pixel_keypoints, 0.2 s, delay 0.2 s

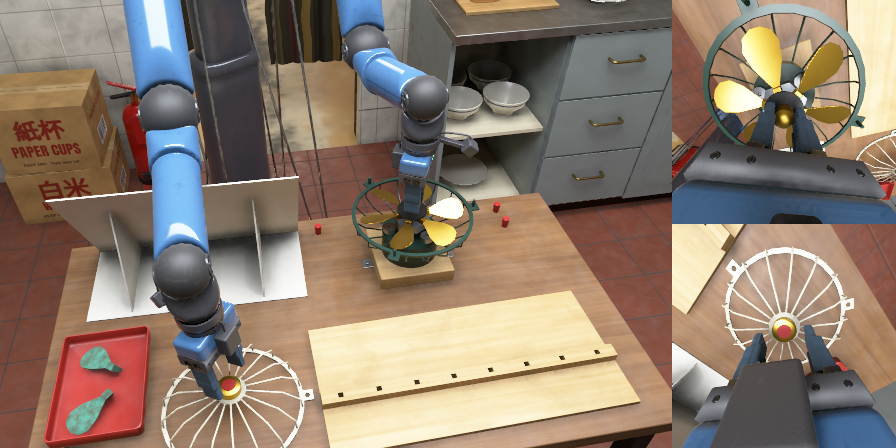R -175 236 953, 13 77 62, -40 61 -68, 56. L 149 -45 1163, 0 74 67, -31 64 -70, 27. Base. Camera 901, -1 -75 -67

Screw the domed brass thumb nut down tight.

R368647500 L582387499563471504589456495 B500500500
